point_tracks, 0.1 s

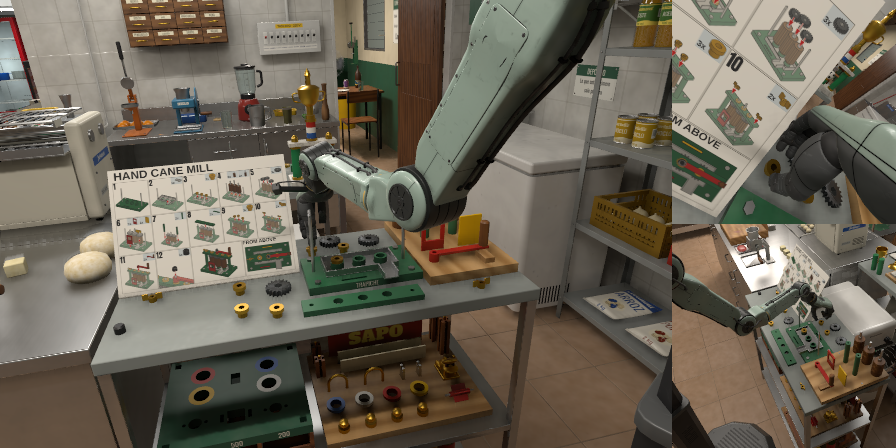R -67 32 1174, 5 92 38, -18 -37 91, 37, tips 20 28 148, 31 84 150, 8 84 150, -13 48 80. Camera 515, -5 -92 -39
0: (306.0, 191.5, 1.127)
1: (310.8, 239.6, 1.148)
2: (308.0, 231.0, 1.200)
3: (0.020, 0.028, 0.148)
4: (0.031, 0.084, 0.150)
5: (0.008, 0.084, 0.150)
6: (-0.013, 0.048, 0.080)

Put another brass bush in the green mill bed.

0: (306.1, 192.3, 1.128)
1: (310.8, 240.3, 1.148)
2: (308.1, 231.6, 1.200)
4: (0.031, 0.085, 0.150)
